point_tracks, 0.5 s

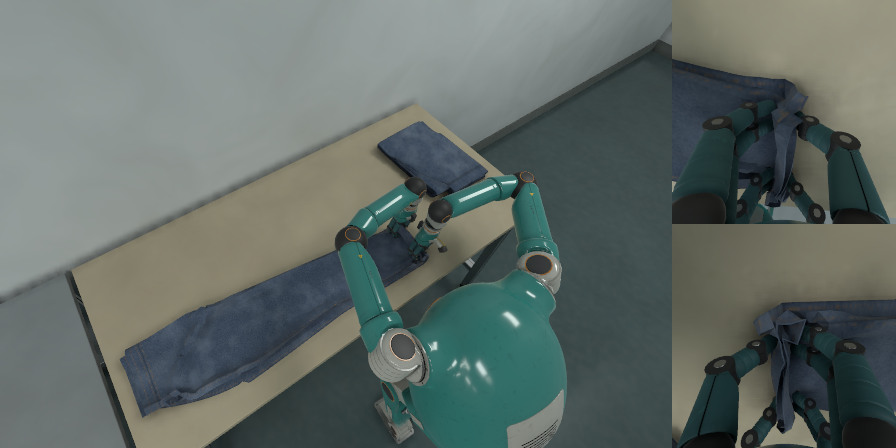R 294 100 1358, -10 59 80, -81 42 -41, 14, tips 0 -16 146, 12 16 146, -12 14 146. L 232 23 1407, -8 59 81, 81 -43 39, 14, tips 0 14 146, 12 -17 147, -12 -17 147. Base. Camera 1195, 3 -56 -83
0: (428.0, 231.7, 1.262)
1: (421.4, 249.0, 1.365)
2: (414.5, 253.4, 1.351)
3: (0.000, -0.016, 0.146)
4: (0.012, 0.016, 0.146)
5: (-0.012, 0.014, 0.146)
10: (405.6, 209.2, 1.310)
11: (401.6, 227.2, 1.414)
12: (394.7, 231.3, 1.401)
13: (0.000, 0.014, 0.146)
14: (0.012, -0.017, 0.147)
15: (-0.012, -0.017, 0.147)
base: (0.000, 0.000, 0.000)

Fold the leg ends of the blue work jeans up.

0: (426.9, 232.7, 1.263)
1: (419.1, 250.8, 1.363)
2: (415.0, 253.3, 1.355)
3: (0.000, -0.012, 0.146)
4: (0.012, 0.008, 0.147)
5: (-0.012, 0.005, 0.147)
10: (404.3, 210.3, 1.311)
11: (399.0, 229.1, 1.412)
12: (395.0, 231.5, 1.404)
13: (0.000, 0.009, 0.146)
14: (0.012, -0.007, 0.147)
15: (-0.012, -0.008, 0.147)
